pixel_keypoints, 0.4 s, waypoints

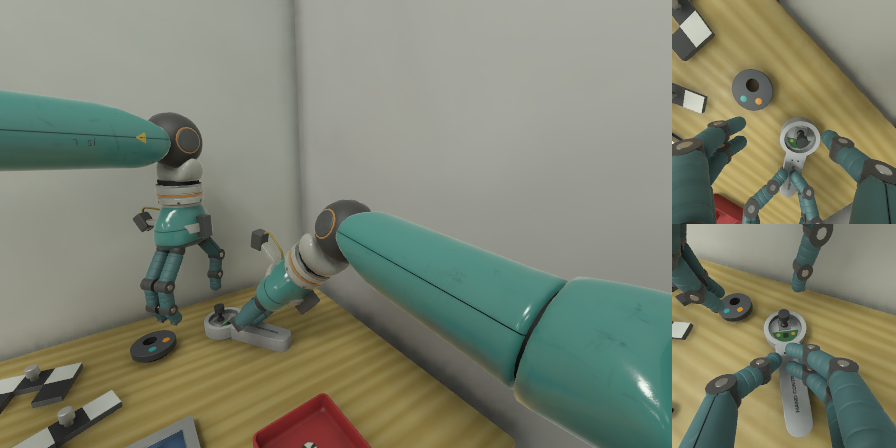R -135 143 447, -63 58 52, 45 -27 85, 3, tips 0 -11 145, 12 9 146, -12 9 147. L -223 113 452, -1 97 26, 27 -25 93, 83, tips 0 50 145, 12 -49 147, -12 -49 146. Base. Camera 1091, 0 -96 -29

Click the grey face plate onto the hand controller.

R456592508407655499421640510t500500500i500499500m500511504 L305521435350608452283668439t500501500i500499500m500499500 B500500500
